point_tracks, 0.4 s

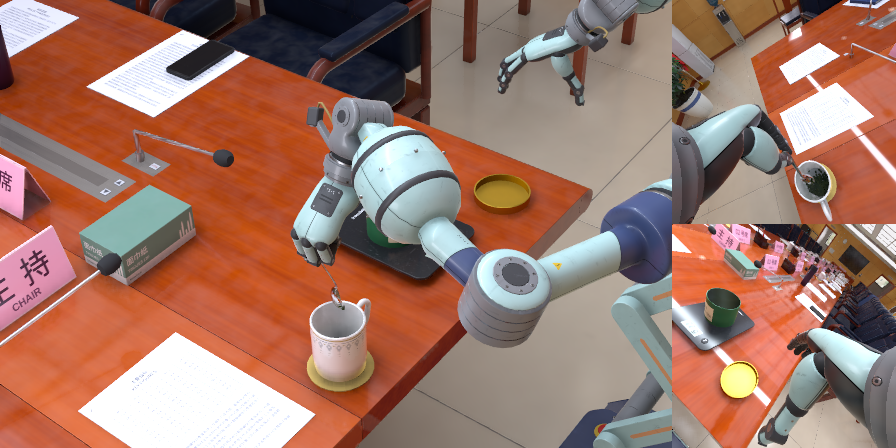R 358 -225 1957, 6 78 63, -91 -21 35, 96, tips 15 -21 117, 21 115 119, 4 116 120, -13 115 117. L -22 46 1581, 7 63 78, 57 -66 48, 0, tips 15 -41 123, 19 -52 125, 7 -45 63, -10 -44 56. Camera 2041, -5 -78 -63
0: (544.1, 33.7, 1.882)
1: (572.6, 100.1, 1.937)
2: (507.7, 88.5, 1.977)
3: (0.015, -0.021, 0.117)
4: (0.021, 0.115, 0.119)
5: (0.004, 0.116, 0.120)
6: (-0.013, 0.115, 0.117)
10: (311.6, 201.1, 1.488)
11: (323.2, 250.9, 1.586)
12: (315.0, 260.5, 1.576)
13: (0.015, -0.041, 0.123)
14: (0.019, -0.052, 0.125)
15: (0.007, -0.045, 0.063)
16: (-0.010, -0.044, 0.056)

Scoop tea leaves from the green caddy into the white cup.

0: (543.8, 33.6, 1.882)
1: (572.4, 100.0, 1.938)
2: (507.5, 88.5, 1.978)
3: (0.015, -0.022, 0.118)
4: (0.021, 0.116, 0.119)
10: (296.7, 185.9, 1.531)
11: (323.6, 222.8, 1.634)
12: (316.2, 233.8, 1.628)
13: (0.018, -0.059, 0.116)
14: (0.020, -0.033, 0.116)
